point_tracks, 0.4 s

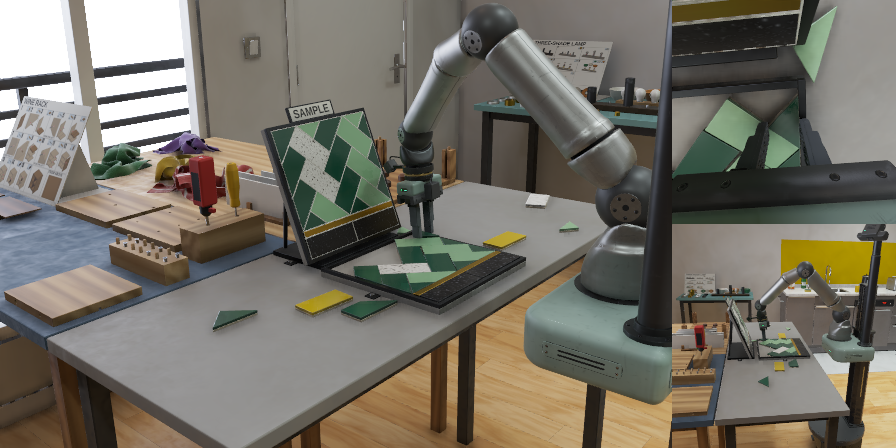R 199 14 1697, 11 96 24, 68 -25 69, 34. Base. Camera 581, -3 -95 -31
0: (418.0, 177.7, 1.668)
1: (415.0, 232.2, 1.679)
2: (429.0, 226.2, 1.716)
base: (0.000, 0.000, 0.000)

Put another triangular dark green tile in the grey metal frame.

0: (417.8, 177.7, 1.668)
1: (412.7, 233.1, 1.673)
2: (430.9, 225.3, 1.721)
